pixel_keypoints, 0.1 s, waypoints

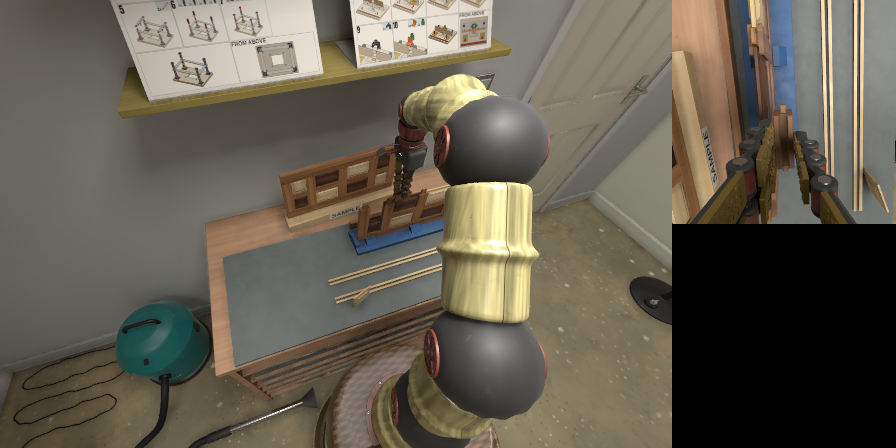R 213 -110 907, 7 59 80, 30 75 -59, 17. Camera 947, 0 -61 -79

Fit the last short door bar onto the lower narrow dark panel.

R548403505544442501548451508
